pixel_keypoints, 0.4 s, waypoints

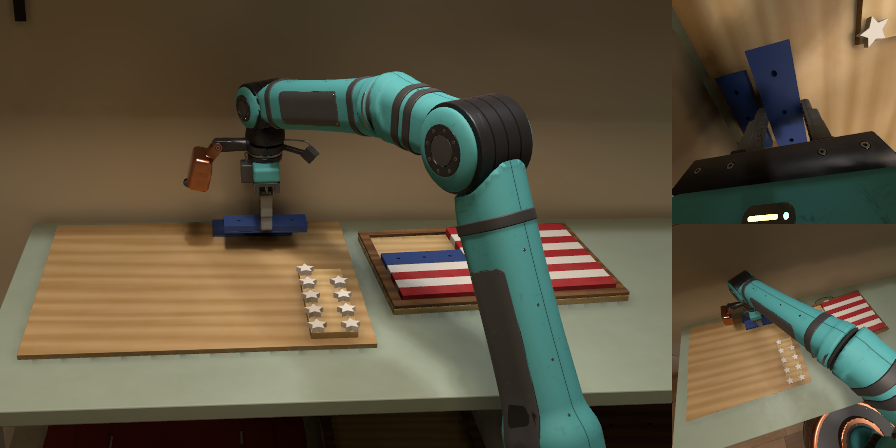R -133 -13 1767, -2 90 44, 13 44 -89, 47. Camera 823, 5 -90 -43

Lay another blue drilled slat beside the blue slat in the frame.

R517376500513461493518476496
